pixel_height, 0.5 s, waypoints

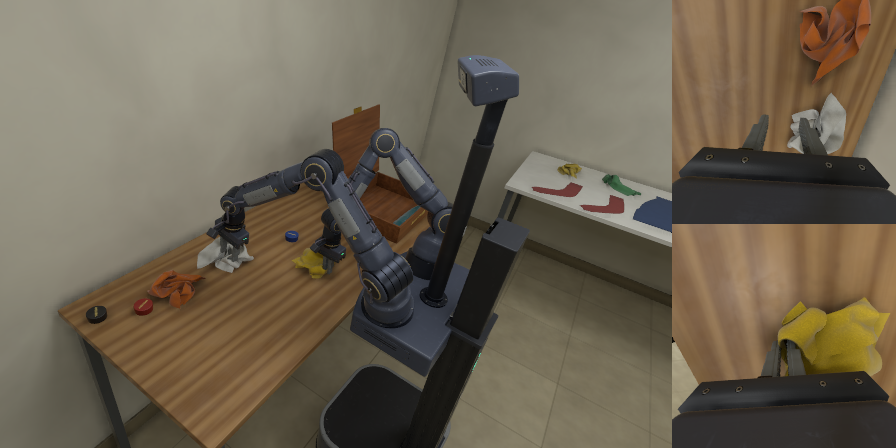R 74 983 1178, 0 100 0, -81 0 59, 9. L -264 854 1064, -14 98 10, -80 -17 58, 44. Base. Camera 1006, 6 55 83, 99 -11 0

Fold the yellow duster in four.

R326266032500500500496 L230252156505500496500 B500500500
